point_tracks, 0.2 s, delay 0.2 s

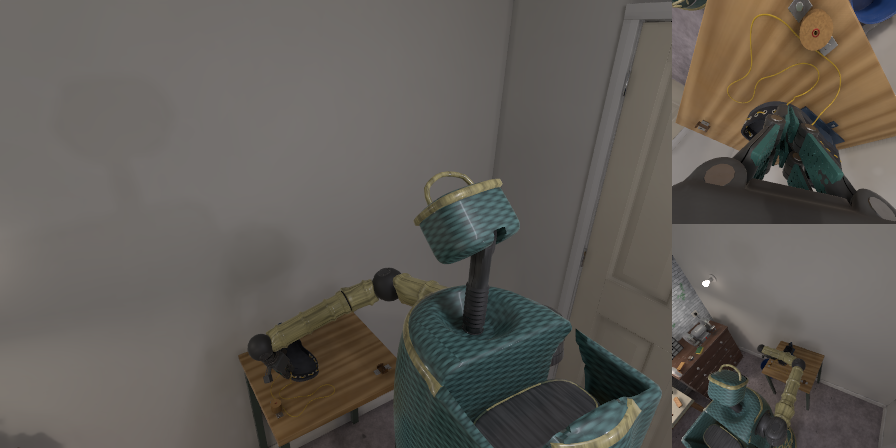R -181 549 1568, 31 60 74, -83 -21 51, 1. Camera 1313, -5 -89 -45
0: (273.4, 358.3, 1.480)
1: (288.9, 371.0, 1.563)
2: (284.5, 368.8, 1.574)

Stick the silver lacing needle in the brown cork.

0: (275.2, 343.4, 1.472)
1: (285.1, 365.1, 1.537)
2: (280.9, 363.0, 1.547)
